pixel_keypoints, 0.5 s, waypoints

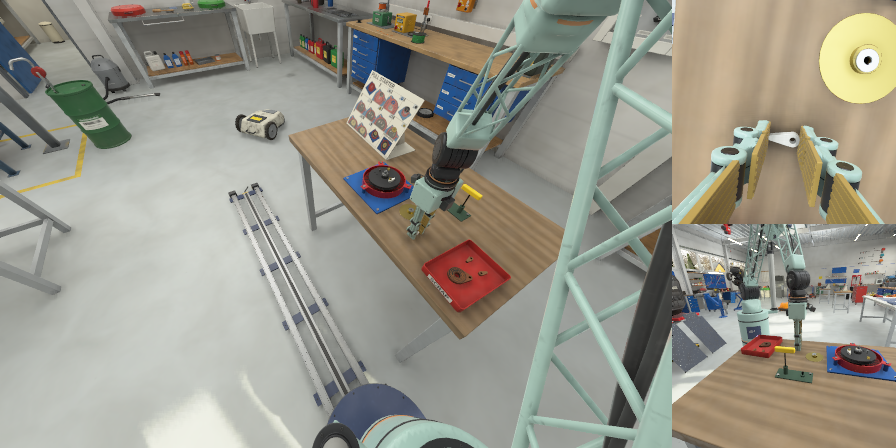R 302 23 837, 0 62 78, 84 -43 34, 32. Base. Camera 696, 0 -62 -78

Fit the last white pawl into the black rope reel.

R582439504570477510575474497 B500500500
